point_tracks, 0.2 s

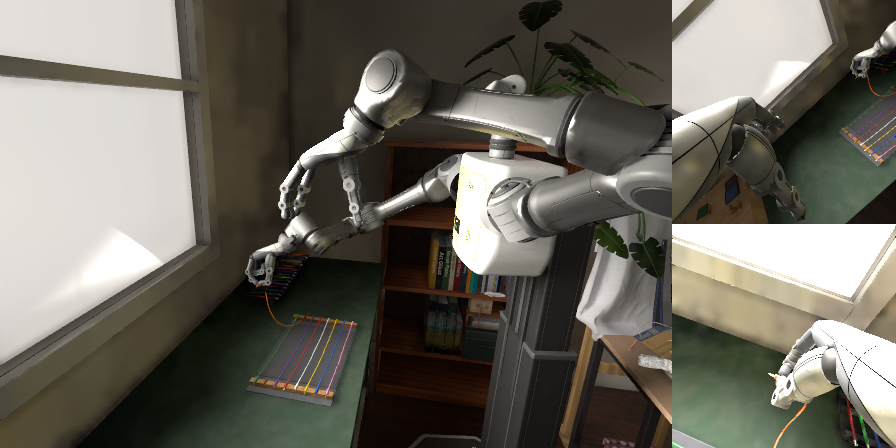R -244 191 1214, -17 99 -3, -97 -16 19, 0, tips 18 43 122, 20 58 123, 7 49 68, -11 47 61. L -16 -17 649, -2 96 28, 93 12 -35, 104, tips 9 10 133, 25 -112 135, 6 -113 135, -11 -113 131. Base. Camera 718, 2 -96 -29
0: (264.2, 246.1, 1.217)
1: (260.6, 284.2, 1.212)
2: (254.7, 283.0, 1.216)
3: (0.018, 0.043, 0.122)
4: (0.020, 0.058, 0.123)
5: (0.007, 0.049, 0.068)
6: (-0.011, 0.047, 0.061)
10: (326.6, 140.2, 0.615)
11: (360.4, 217.0, 0.628)
12: (292.9, 208.6, 0.671)
13: (0.009, 0.010, 0.133)
14: (0.025, -0.112, 0.135)
15: (0.006, -0.113, 0.135)
16: (-0.011, -0.113, 0.131)
base: (0.000, 0.000, 0.000)

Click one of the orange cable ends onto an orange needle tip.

0: (267.4, 237.9, 1.272)
1: (263.8, 274.3, 1.268)
2: (258.0, 273.1, 1.272)
3: (0.018, 0.048, 0.120)
4: (0.021, 0.053, 0.121)
5: (0.007, 0.048, 0.069)
6: (-0.011, 0.046, 0.061)
10: (326.7, 140.3, 0.615)
11: (360.5, 217.0, 0.628)
12: (293.1, 208.8, 0.671)
